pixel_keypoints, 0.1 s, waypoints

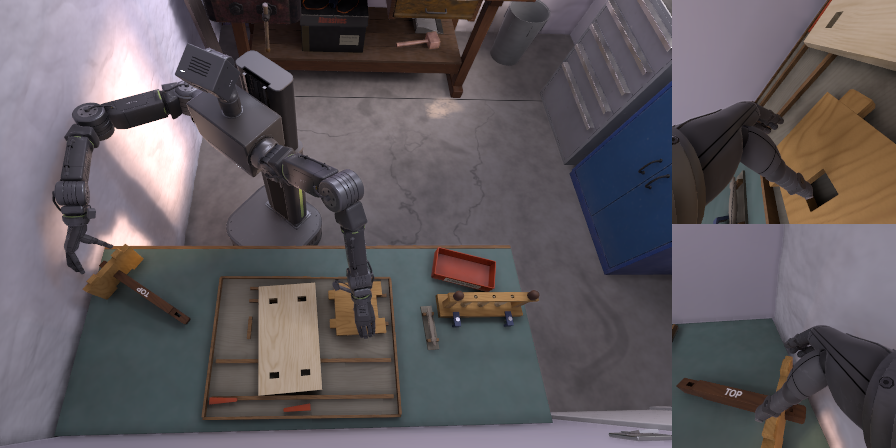R -715 102 1081, 36 65 67, -60 71 -36, 81, tips 13 -11 103, 18 89 104, 4 89 105, -11 90 102, -24 88 86. L 87 325 1224, 14 43 89, -6 -90 44, 81, tips 12 11 103, 18 -89 104, 3 -90 105, -11 -90 103, -23 -87 86. Base. Camera 1306, 5 -43 -90

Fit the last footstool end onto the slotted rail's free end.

R226511501274531500246568500t500500500i500500500m500500500r500499500l500500500 L522631502523620501526665502t500500500i500500500m500500500r500500500l500499499 B500500500
